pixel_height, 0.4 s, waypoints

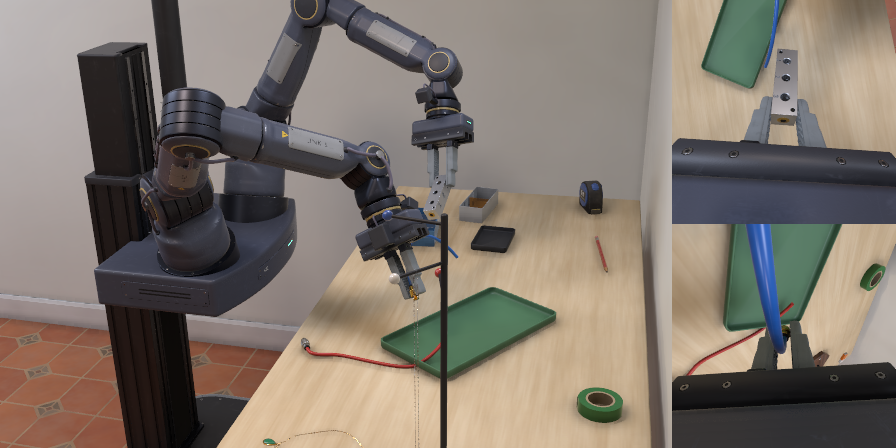R 99 634 1281, 32 79 -52, 78 -53 -33, 12. L 178 544 1553, -6 84 -54, -82 26 50, 25. Camera 734, -2 37 93, 100 4 0

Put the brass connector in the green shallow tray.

R416312062497542480488 L441180190500500500475
